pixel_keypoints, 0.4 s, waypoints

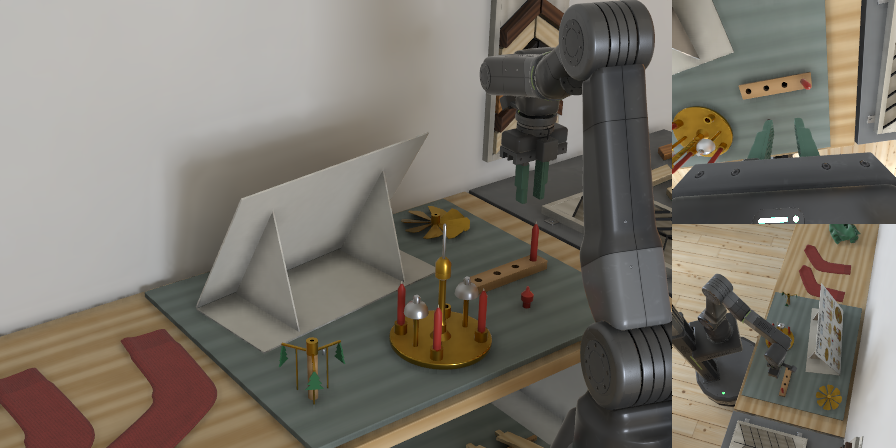R 342 -54 1916, 1 90 43, 87 -22 44, 28. Camera 1806, -1 -90 -44

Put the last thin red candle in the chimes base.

R705375534689470534710462533
